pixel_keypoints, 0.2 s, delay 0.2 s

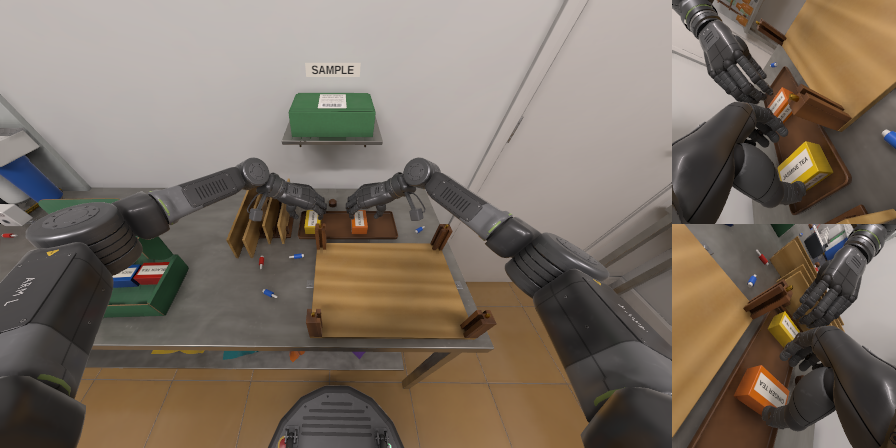R 90 -27 709, -9 44 89, -100 -4 -7, 61, tips 14 9 124, 21 85 125, 4 85 125, -13 86 121, -27 88 109. L -89 -26 710, 9 44 89, -100 4 8, 61, tips 15 -9 124, 21 -85 125, 4 -85 125, -13 -85 122, -27 -88 110. Base. Head 1 44. Camera 586, 0 -69 -72

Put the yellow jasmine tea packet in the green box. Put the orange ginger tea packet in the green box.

R531458548538489539511489541t500500500i500500500m500500500r500500500l500499500 L468459548462490539489490541t500500500i500500500m500500500r500500500 B500500500
